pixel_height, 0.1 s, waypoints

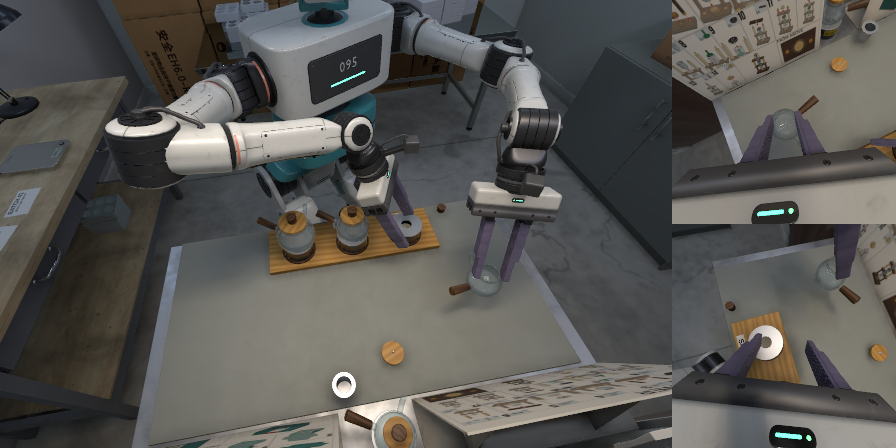R 127 550 412, 45 88 -12, -26 0 -96, 81. L 269 529 284, -7 88 -47, -99 0 16, 39. Base. Camera 648, -4 79 61, 100 4 0

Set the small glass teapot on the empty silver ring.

R400235100500506500500 L485261133500508500496 B500500500
